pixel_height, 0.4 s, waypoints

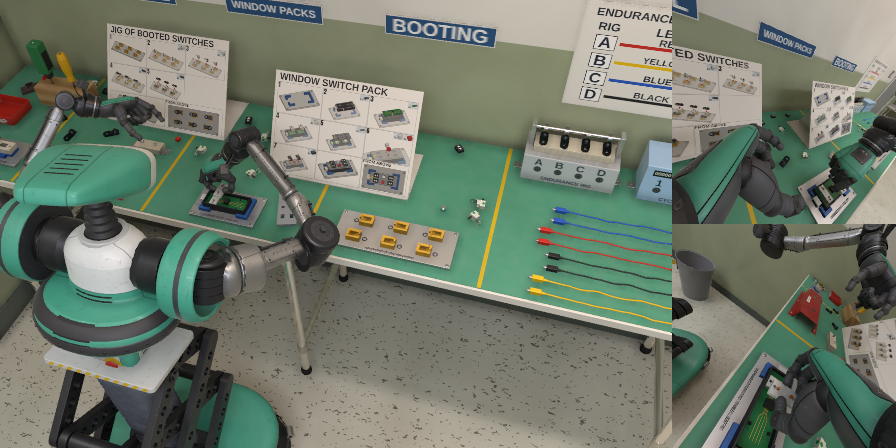R -391 1269 1254, 1 100 -4, -95 2 31, 9, tips 18 29 108, 18 62 108, 6 45 63, -10 42 56, -22 41 51. L -575 1133 1376, 69 57 -44, -54 -1 -84, 48, tips 15 -4 124, 15 -90 125, 6 -43 74, -10 -40 66, -22 -39 60. Base. Camera 1338, -4 75 66, 100 6 0

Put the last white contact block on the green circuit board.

R235198048493499501491t499510495i502489495m500500500r500501500l500500500 L148126205500500500501t500500500i500500500m500500500r500500500l500500500 B500500500
